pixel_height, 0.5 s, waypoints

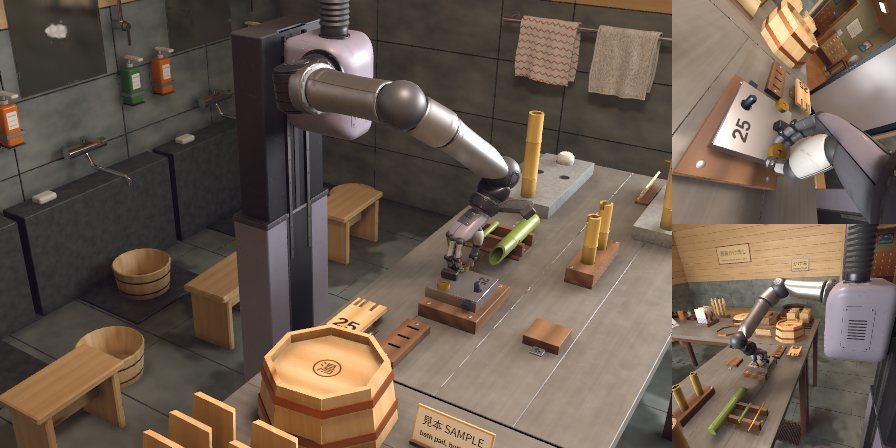R 259 804 1433, 0 100 -1, -85 0 -53, 17, tips 13 25 104, 20 53 105, 5 55 106, -9 36 47. Base. Camera 874, 0 44 90, 100 0 0

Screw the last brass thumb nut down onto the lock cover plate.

R463264070501653500486t502515495i499494498m500491496r500499501 B500500500
